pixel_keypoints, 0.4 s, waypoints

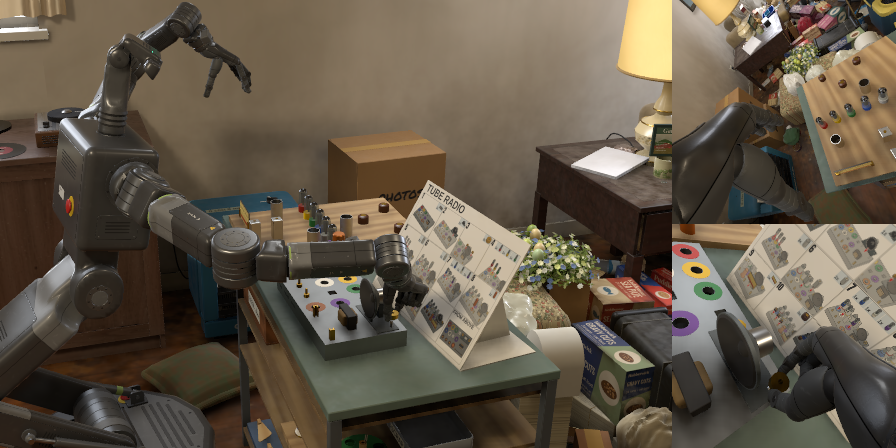R 125 192 1911, -16 86 49, 58 -32 75, 10, tips 16 29 124, 16 63 125, 7 45 63, -10 43 56, -22 42 51. L -293 -360 2379, -1 92 39, -88 18 -44, 96, tips 15 12 123, 21 -106 124, 4 -106 125, -13 -107 122, -28 -104 102. Base. Camera 1006, 1 -92 -39

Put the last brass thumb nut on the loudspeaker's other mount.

R567560501553632503558626499t501514496i502487496m500500500r500500500l500500500 L390234500 B500500500
